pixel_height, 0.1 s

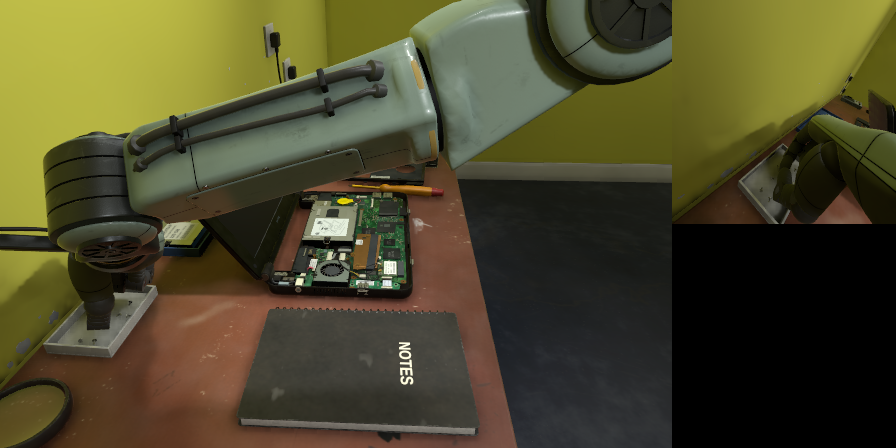R -277 341 426, -29 96 4, -20 -10 97, 0, tips 23 47 128, 26 62 130, 8 53 78, -13 50 69. Camera 359, -2 49 87, 100 4 0

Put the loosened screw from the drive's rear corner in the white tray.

R105315010t500503499i500498499m500500500r500500500
